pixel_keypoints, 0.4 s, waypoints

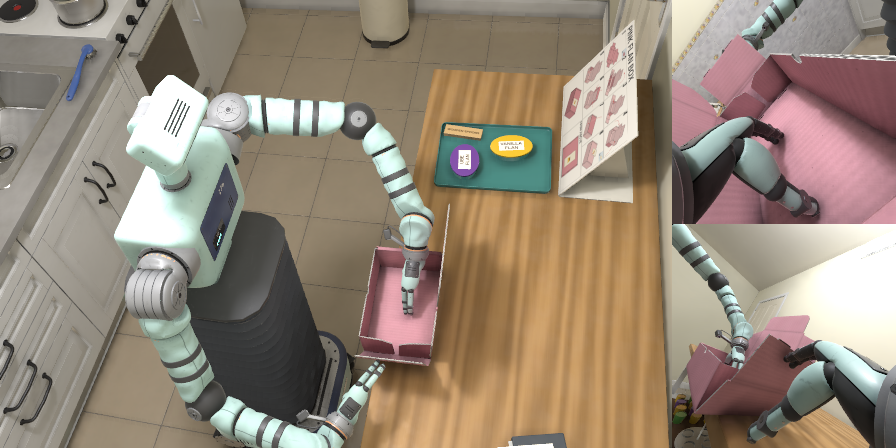R 72 351 1593, 41 -33 85, 48 -72 -51, 81, tips 13 -11 103, 18 89 104, 4 89 105. L 189 180 1794, 13 59 80, 19 -80 57, 81, tips 13 9 103, 18 -89 104, 4 -90 105. Base. Camera 2454, -13 -57 -81

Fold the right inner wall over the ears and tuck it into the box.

R530728517544710514553660517t500500500i501504498m500500500 L570569503575583502570628506t500497501i500500500m501504501 B500500500
